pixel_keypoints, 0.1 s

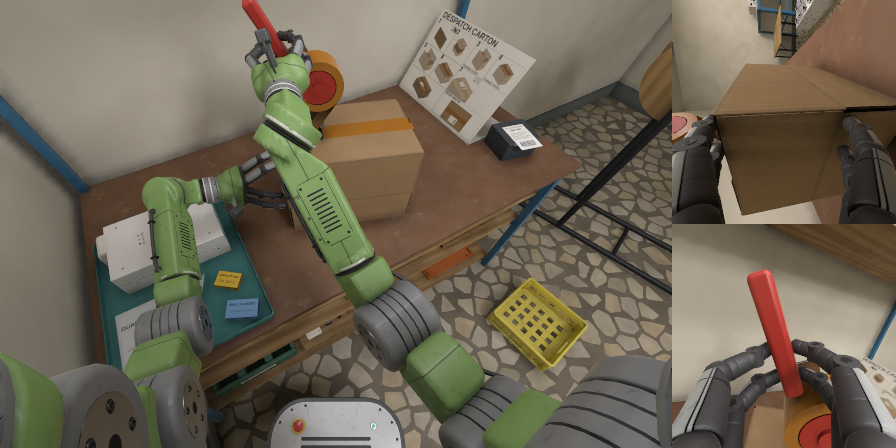R -109 -327 581, -17 -81 56, 96 -27 -10, 16, tips 16 -17 147, 18 14 146, -18 23 147, -18 -9 143. L -134 -107 764, 91 -19 37, -19 62 76, 126, tips 18 74 147, 18 -78 145, -18 -77 145, -18 74 147. Base. Head 0 55. Camera 743, 0 -57 -82

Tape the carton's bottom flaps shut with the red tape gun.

R413308514408258514418250514t502526488i504471485m504459479r504524486 L395446507443465503447404513t500500500i500518506m500515505r500500500 B500500500
